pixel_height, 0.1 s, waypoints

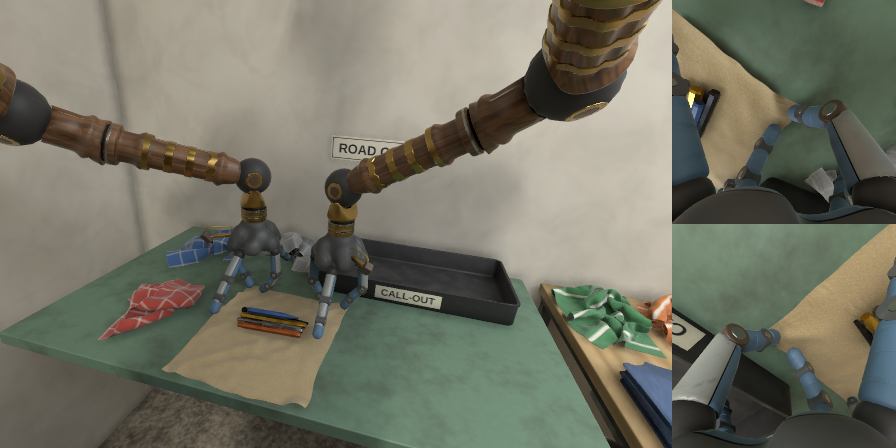R 27 467 687, 0 100 0, -97 0 26, 20, tips 0 -20 178, 146 0 158, 0 20 178, -146 0 157. L -177 467 743, 0 100 0, -91 0 42, 21, tips 0 21 179, 146 0 158, 0 -20 178, -143 0 160. Base. Camera 485, 2 36 93, 100 -6 0

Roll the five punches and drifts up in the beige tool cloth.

R333300015500501500491t500505497i496500504m500493496r506500505 L257284016499500500490t500494497i494500504m500507496r502500502 B500499500
